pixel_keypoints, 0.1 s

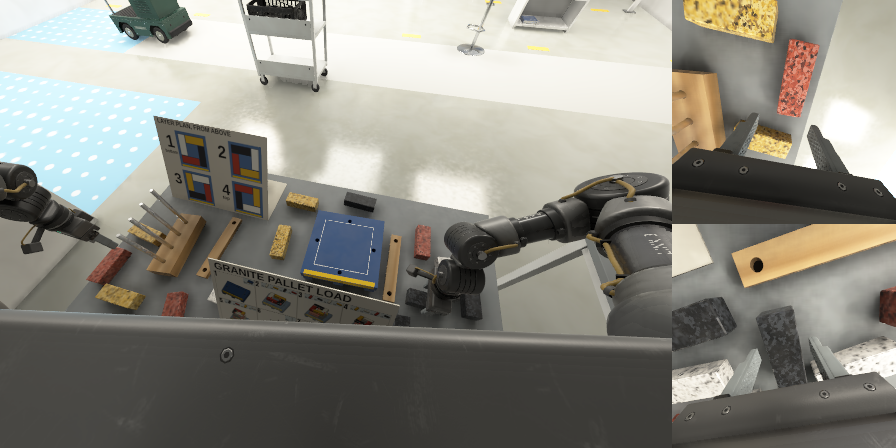R 270 223 666, 0 52 85, 28 -82 50, 68. L -727 55 696, 0 52 86, -96 -24 15, 68. Base. Camera 726, 0 -52 -86

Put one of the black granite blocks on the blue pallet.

R602597526586634523588591521 L226495500 B500500500
